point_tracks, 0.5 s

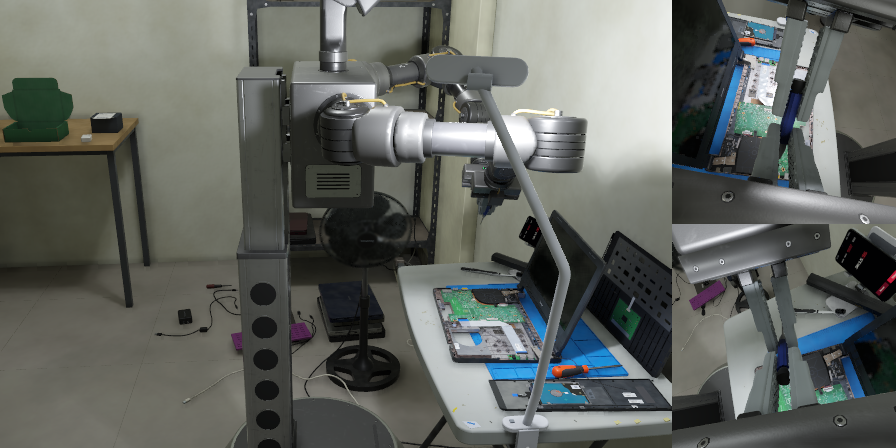R 379 -43 1600, 2 49 87, 100 6 -6, 11. L 381 -38 1635, -7 90 -44, -100 -6 5, 10. Base. Camera 803, 1 -93 -36
0: (496.6, 179.0, 1.496)
1: (480.7, 205.3, 1.601)
2: (493.3, 206.0, 1.599)
10: (483.1, 167.7, 1.687)
11: (478.4, 207.8, 1.636)
12: (490.3, 208.5, 1.634)
base: (0.000, 0.000, 0.000)

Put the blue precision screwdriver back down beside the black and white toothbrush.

0: (497.1, 179.4, 1.495)
1: (476.7, 205.1, 1.601)
2: (498.2, 206.4, 1.599)
10: (483.0, 167.7, 1.687)
11: (480.1, 207.9, 1.635)
12: (488.1, 208.4, 1.634)
